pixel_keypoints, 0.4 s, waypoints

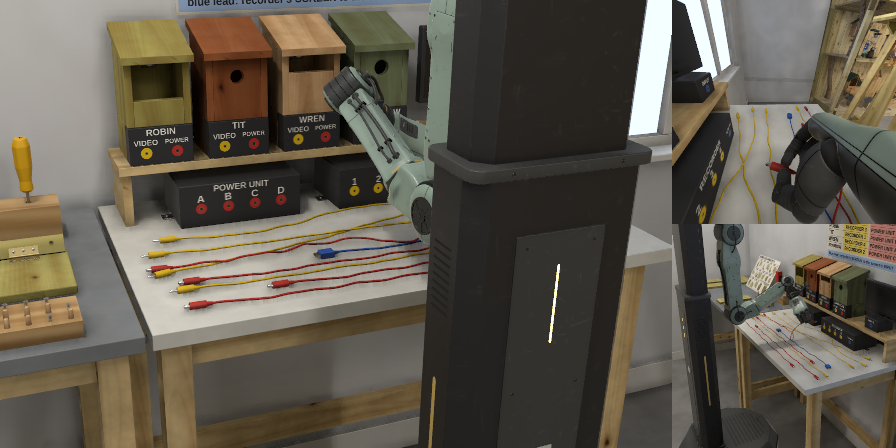R 154 -100 1705, 4 63 78, 100 3 -7, 0, tips 22 42 128, 25 66 131, 8 54 76, -14 51 68. Base. Camera 630, 1 -93 -36

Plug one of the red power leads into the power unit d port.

R537361496524427494534426496t502510495i502490494m500500500r500499500 B500500500
